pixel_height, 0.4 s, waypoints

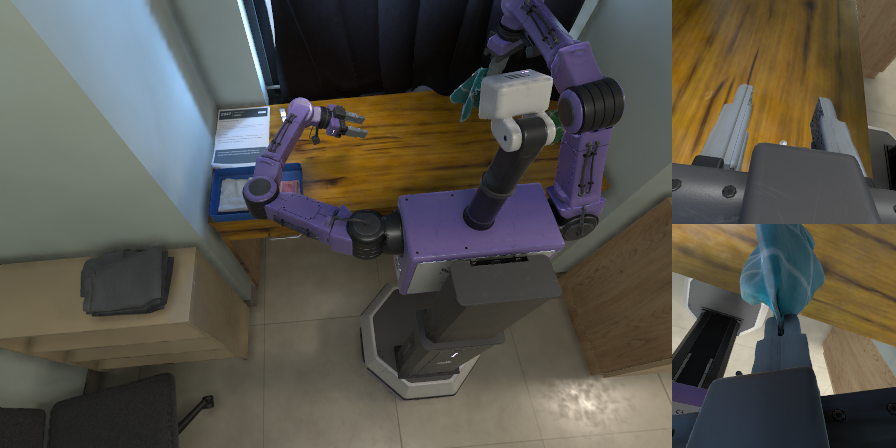R 411 777 883, 0 100 0, 81 0 59, 3. L 42 974 880, 89 44 10, 12 0 -99, 50. Base. Camera 1179, -4 88 47, 100 4 0

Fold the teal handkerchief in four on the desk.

R465061430500476500503 L362125205500504496500 B500500500
